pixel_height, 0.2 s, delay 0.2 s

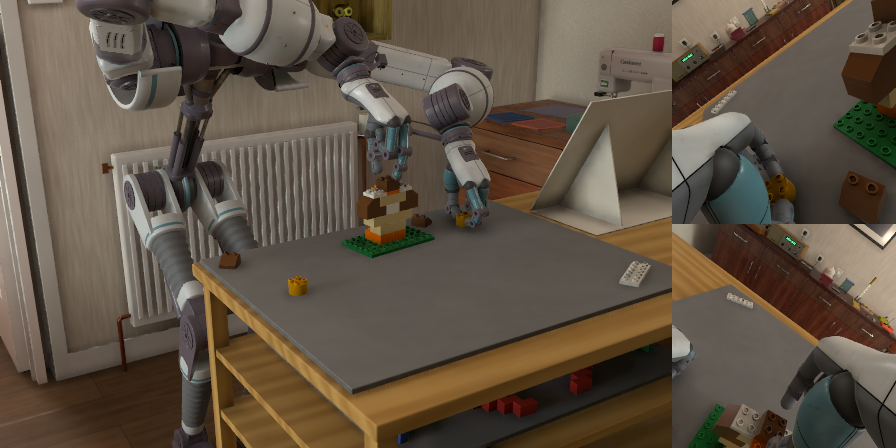R 88 384 1476, 0 100 -1, 57 -1 -82, 21, tips 21 30 153, 23 87 155, 9 56 79. L 254 534 1573, -1 100 0, -41 -1 91, 12, tips 24 -36 132, 26 -82 134, 9 -54 88. Base. Camera 546, -1 32 95, 100 2 0

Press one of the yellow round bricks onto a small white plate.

R358179159500496500501t501498500i500501500m500499512 L461191081500495500488t501487496i502514494m500500493 B500500500
